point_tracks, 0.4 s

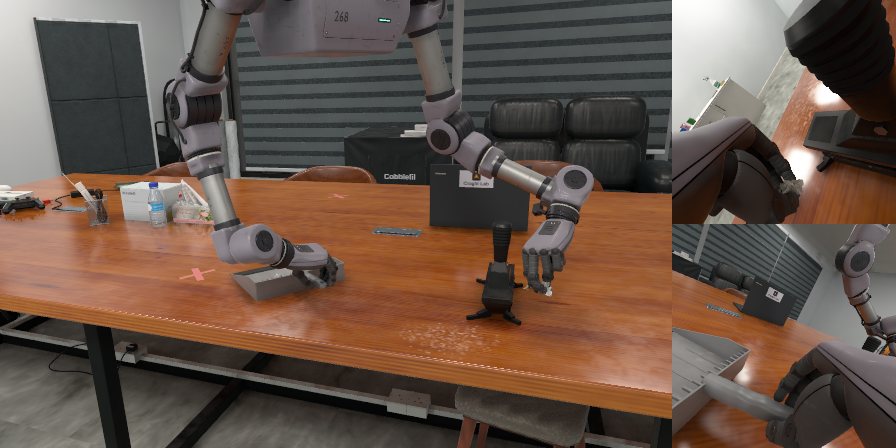R -44 132 1203, 24 77 60, 80 -50 32, 20, tips 15 29 125, 22 64 125, 5 64 125, -12 62 122, -31 60 109. L 424 128 1059, 10 99 9, 83 -13 55, 5, tips 15 -35 123, 21 -55 124, 5 -56 124, -12 -43 56, -28 -40 51. Base. Camera 1257, -4 -96 -27
0: (301.9, 241.1, 1.131)
1: (309.0, 284.0, 1.196)
2: (322.9, 274.9, 1.209)
3: (0.015, 0.029, 0.125)
4: (0.022, 0.064, 0.125)
5: (0.005, 0.064, 0.125)
6: (-0.012, 0.062, 0.122)
7: (-0.031, 0.060, 0.109)
10: (537.1, 227.3, 1.048)
11: (544.5, 283.7, 1.066)
12: (537.0, 286.2, 1.052)
13: (0.015, -0.035, 0.123)
14: (0.021, -0.055, 0.124)
15: (0.005, -0.056, 0.124)
16: (-0.012, -0.043, 0.056)
17: (-0.028, -0.040, 0.051)
base: (0.000, 0.000, 0.000)

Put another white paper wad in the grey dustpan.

0: (301.8, 241.2, 1.131)
1: (311.6, 282.4, 1.199)
2: (320.4, 276.6, 1.207)
3: (0.016, 0.040, 0.122)
4: (0.021, 0.058, 0.123)
5: (0.005, 0.062, 0.124)
6: (-0.012, 0.059, 0.121)
10: (508.1, 209.5, 1.036)
11: (509.9, 266.4, 1.062)
12: (502.3, 267.7, 1.054)
13: (0.016, -0.043, 0.121)
14: (0.021, -0.051, 0.123)
15: (0.005, -0.052, 0.123)
16: (-0.012, -0.042, 0.056)
